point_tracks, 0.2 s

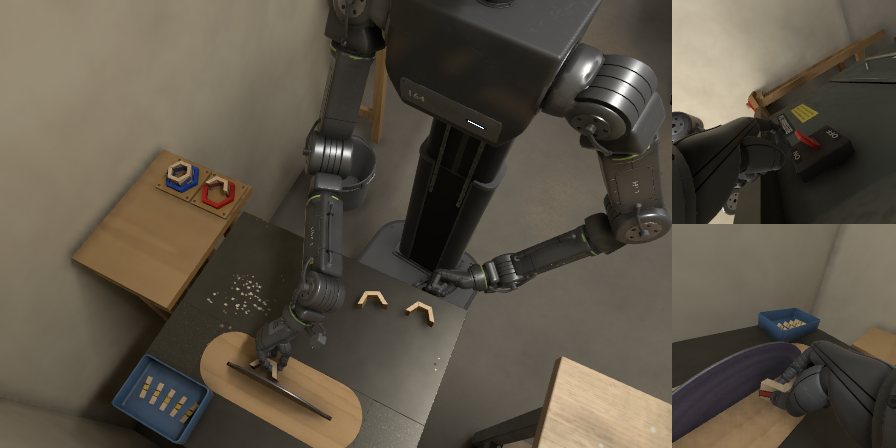R -124 287 929, 0 86 51, -100 3 -5, 0, tips 13 30 104, 13 47 105, 5 37 56, -9 35 50, -18 34 45. L 218 186 1103, -66 75 -10, 72 59 -35, 0, tips 28 -65 79, 24 -92 102, 4 -33 53, -8 -31 49, -19 -31 46. Base. Camera 1878, -2 -49 -87
0: (269.1, 320.8, 0.868)
1: (278.4, 365.5, 0.930)
2: (268.4, 365.9, 0.929)
3: (0.013, 0.030, 0.104)
4: (0.013, 0.047, 0.105)
5: (0.005, 0.037, 0.056)
6: (-0.009, 0.035, 0.050)
7: (-0.018, 0.034, 0.045)
10: (458.1, 263.1, 1.115)
11: (429.7, 303.7, 1.100)
12: (423.1, 298.3, 1.107)
13: (0.028, -0.065, 0.079)
14: (0.024, -0.092, 0.102)
15: (0.004, -0.033, 0.053)
16: (-0.008, -0.031, 0.049)
17: (-0.019, -0.031, 0.046)
base: (0.000, 0.000, 0.000)

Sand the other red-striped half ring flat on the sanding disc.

0: (265.8, 321.7, 0.870)
1: (277.3, 365.9, 0.932)
2: (267.4, 367.0, 0.930)
3: (0.013, 0.034, 0.103)
4: (0.014, 0.041, 0.103)
6: (-0.009, 0.035, 0.049)
7: (-0.017, 0.034, 0.045)
10: (458.1, 263.0, 1.115)
11: (429.7, 303.7, 1.100)
12: (423.1, 298.2, 1.107)
13: (0.028, -0.066, 0.079)
16: (-0.008, -0.032, 0.049)
17: (-0.018, -0.031, 0.046)
